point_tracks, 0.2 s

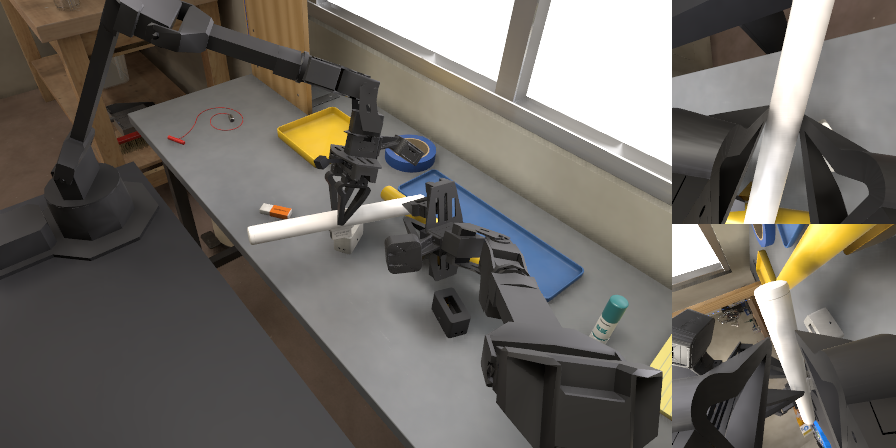R 116 -18 840, -45 -30 84, 11 92 38, 24. L 8 -14 843, -18 94 30, -26 -34 90, 29. Camera 677, -1 -74 -68
0: (453.5, 235.4, 0.739)
1: (405.3, 199.5, 0.832)
2: (406.8, 224.3, 0.848)
10: (353.8, 142.1, 0.807)
11: (336.2, 209.8, 0.865)
12: (344.2, 219.4, 0.821)

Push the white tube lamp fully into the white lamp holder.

0: (455.8, 236.7, 0.738)
1: (409.4, 206.3, 0.838)
2: (411.4, 228.0, 0.850)
10: (350.9, 140.1, 0.811)
11: (334.5, 208.2, 0.866)
12: (343.5, 216.0, 0.832)
